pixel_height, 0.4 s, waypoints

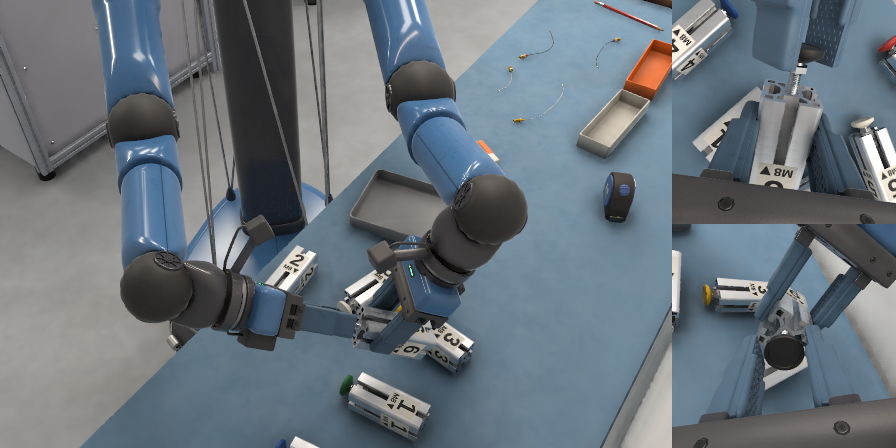R -2 711 507, 86 50 15, 46 -60 -65, 35. L 53 737 516, -49 87 -8, -16 0 99, 40. Camera 870, 0 73 69, 100 0 0

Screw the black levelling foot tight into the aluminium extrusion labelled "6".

R335320161406444485500 L379326135500501500490
